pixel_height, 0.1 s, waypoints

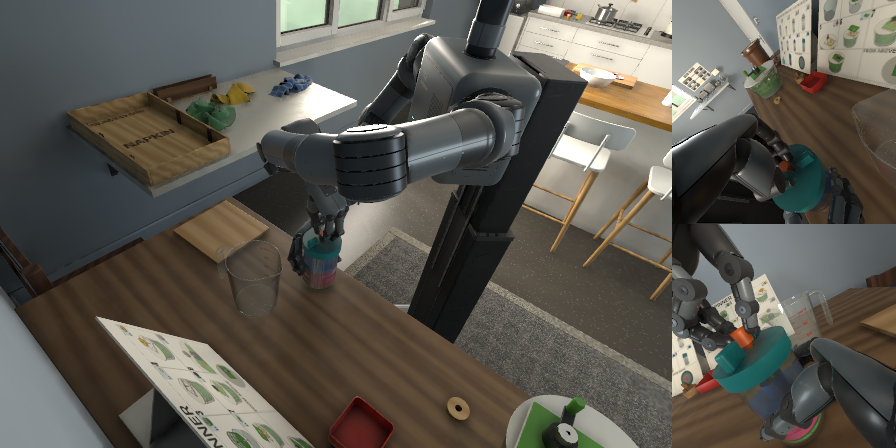R 25 688 643, 42 43 -80, -89 0 -46, 80, tips 16 -2 125, 28 93 125, 6 94 125, -17 92 121. L 26 583 636, 0 100 1, -69 0 73, 11, tips 16 -31 123, 24 -57 124, 6 -59 124, -14 -43 56. Base. Camera 747, 6 65 75, 100 -10 0

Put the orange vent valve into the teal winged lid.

R318261059500500500486t503538500i498472498m500486499r501494501 L321232164500500501489t503482494i499508497m500509496r500500500 B500500500
